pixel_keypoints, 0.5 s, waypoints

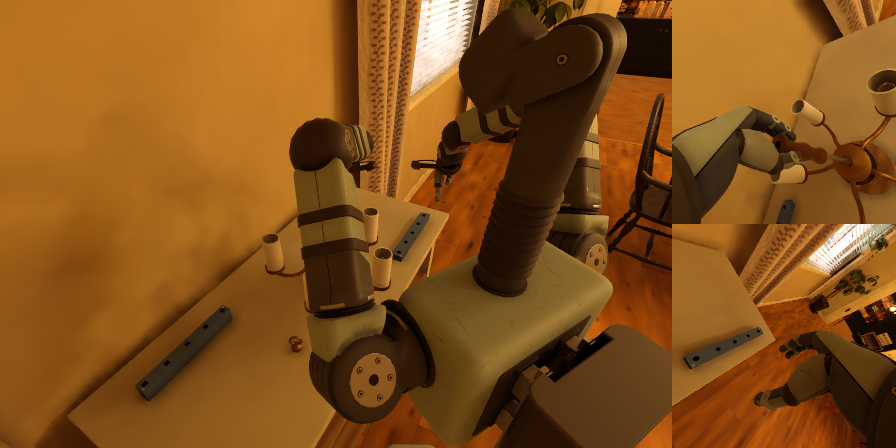R 302 -98 1041, 2 80 60, 28 -58 77, 63, tips 12 1 105, 20 77 105, 5 77 105, -9 33 55. L -23 -68 950, 0 81 59, 48 52 -71, 14, tips 12 -25 104, 20 -50 105, 5 -53 105, -8 -36 47. Base. Camera 1642, -2 -80 -60

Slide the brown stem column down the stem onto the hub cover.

R607393499600460500601439500t500500500i500499500m500500500r500500500 L491400501494463506491458496t502487496i499505498m500507497r500500500 B500500500
